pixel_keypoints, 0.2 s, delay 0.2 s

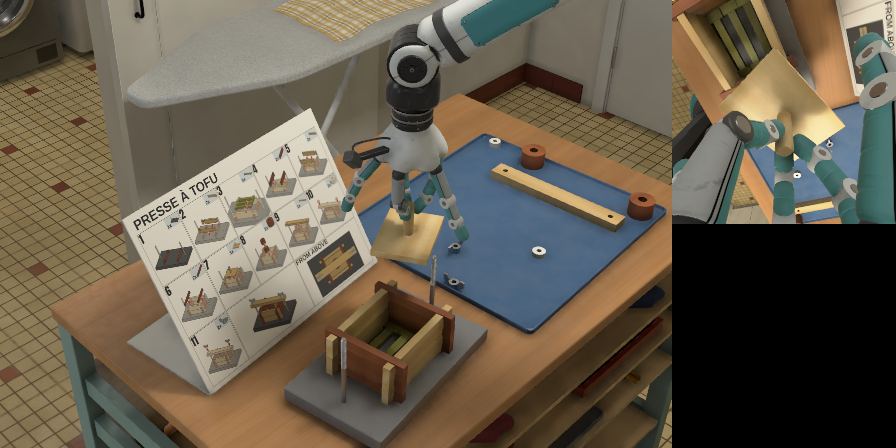R 110 -24 1477, 2 81 59, 42 -54 73, 10, tips 0 -12 145, 89 -29 146, 8 11 146, -8 11 146, -95 -31 143. Base. Camera 1086, -1 -81 -59

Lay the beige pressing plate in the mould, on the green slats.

R557452459551560464559550457t500521486i500500500m488484487r512484487l495499497
